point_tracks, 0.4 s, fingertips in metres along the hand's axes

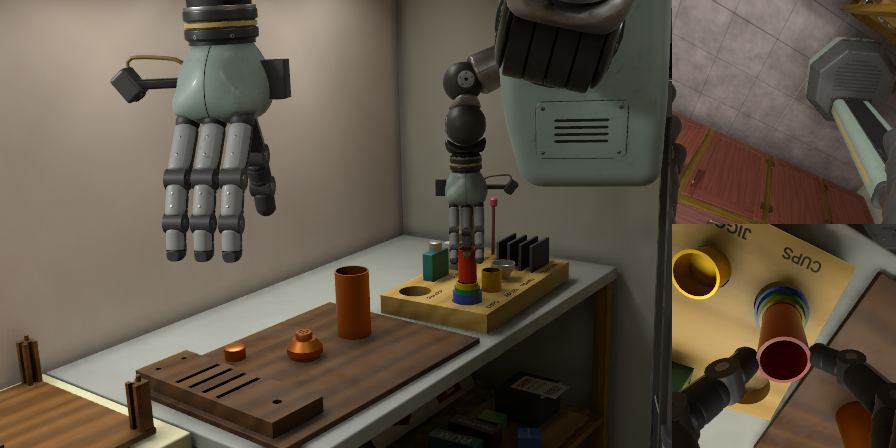R 250 43 1661, 5 98 21, -15 22 -96, 29, tips 0 -25 145, 23 87 141, 0 22 146, -23 85 143. L -84 -5 738, 5 97 24, 24 -24 94, 126, tips 0 76 145, 23 -74 147, 0 -74 147, -23 -74 147. Base. Camera 599, -5 -97 -24
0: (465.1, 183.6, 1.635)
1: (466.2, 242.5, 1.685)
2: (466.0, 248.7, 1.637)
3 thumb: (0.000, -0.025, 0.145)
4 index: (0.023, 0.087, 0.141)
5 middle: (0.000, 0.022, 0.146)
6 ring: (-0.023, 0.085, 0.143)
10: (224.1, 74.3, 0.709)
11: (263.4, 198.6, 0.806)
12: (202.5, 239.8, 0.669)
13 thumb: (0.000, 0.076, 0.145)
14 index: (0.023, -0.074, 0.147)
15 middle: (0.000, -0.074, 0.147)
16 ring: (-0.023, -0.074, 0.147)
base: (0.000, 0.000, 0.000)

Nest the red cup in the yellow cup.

0: (465.4, 188.7, 1.638)
1: (466.3, 248.3, 1.680)
2: (466.2, 252.8, 1.646)
3 thumb: (0.000, -0.015, 0.142)
4 index: (0.023, 0.090, 0.140)
5 middle: (0.000, 0.007, 0.141)
6 ring: (-0.023, 0.090, 0.139)
10: (225.2, 74.1, 0.709)
11: (264.2, 198.4, 0.806)
12: (203.5, 239.7, 0.669)
